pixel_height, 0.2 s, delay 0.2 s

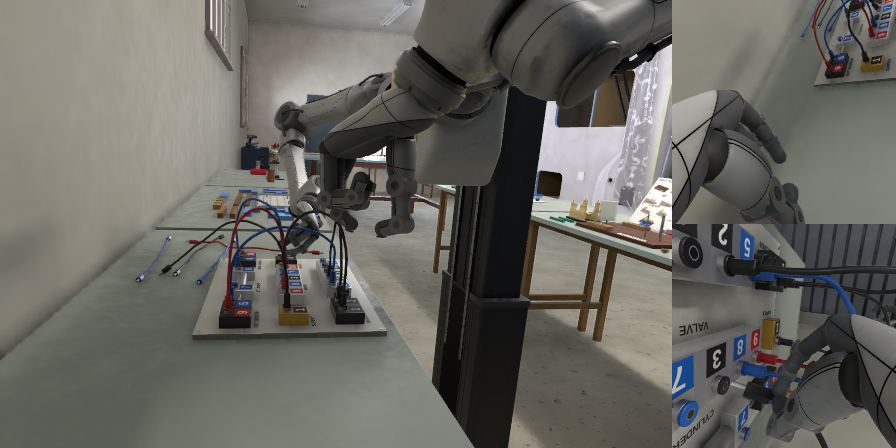R -116 290 1066, -66 58 -48, 58 -1 -81, 0, tips 18 43 124, 23 56 124, 7 49 68, -11 47 60. L 36 97 449, 0 100 0, 80 0 -59, 12, tips 16 -31 122, 18 -71 123, 6 -47 80, -11 -44 71. Base. Camera 400, 1 20 98, 100 -5 0

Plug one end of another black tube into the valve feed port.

R278252106491500494500t502515493i499487493m500500500r500500500 L365231303500500500501t501500500i500500500m500500500r500500500 B500500500
